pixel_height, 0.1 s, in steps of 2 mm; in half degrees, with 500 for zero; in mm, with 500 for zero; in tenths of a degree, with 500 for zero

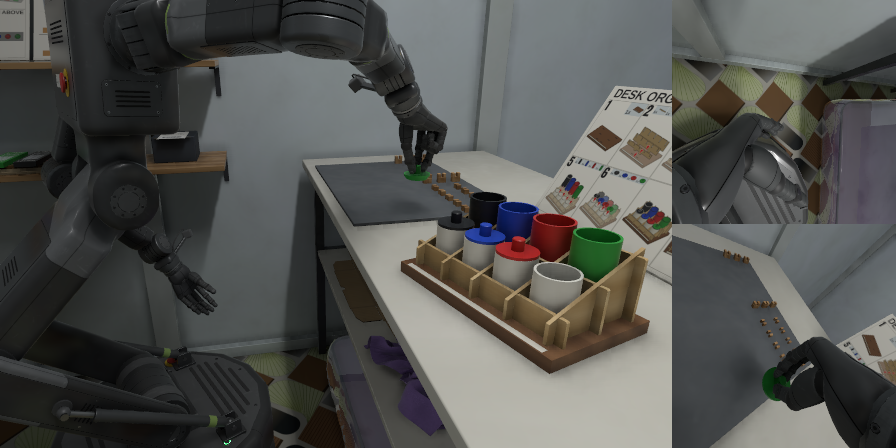R 165 218 940, 3 100 3, 72 -4 69, 7, tips 15 33 124, 24 54 126, 6 57 125, -10 42 57, -22 42 51. L -376 682 1220, 81 48 -32, 22 -77 -60, 96, tips 15 12 123, 21 -106 124, 4 -106 125, -13 -107 122, -28 -104 102. Base. Camera 1091, 0 34 94, 100 1 0

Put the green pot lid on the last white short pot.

R426162446500518500493t501512496i498494497m500494497r500500500l500500500 L212297205500500500500t500500500i500500500m500500500 B500500500
